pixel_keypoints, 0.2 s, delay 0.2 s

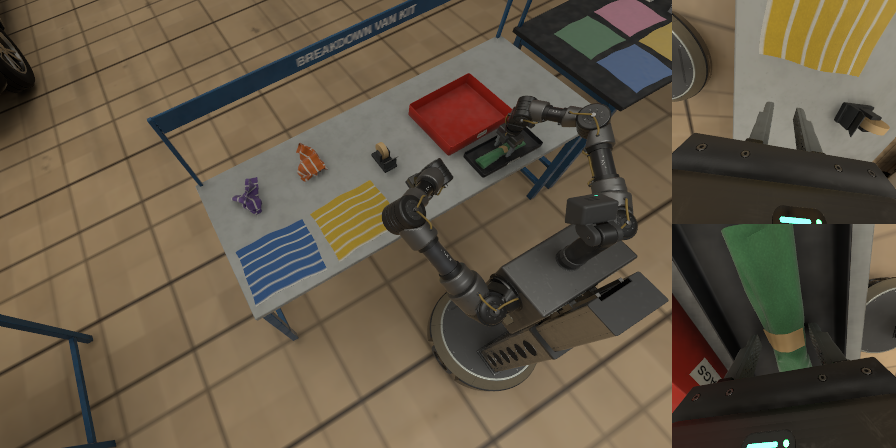R 781 -352 1649, 8 44 89, 48 77 -43, 66. L 315 -111 1445, -4 23 97, -50 -84 18, 28. Base. Camera 1407, -9 -45 -89

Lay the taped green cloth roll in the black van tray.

R674362503 L583444500 B500500500
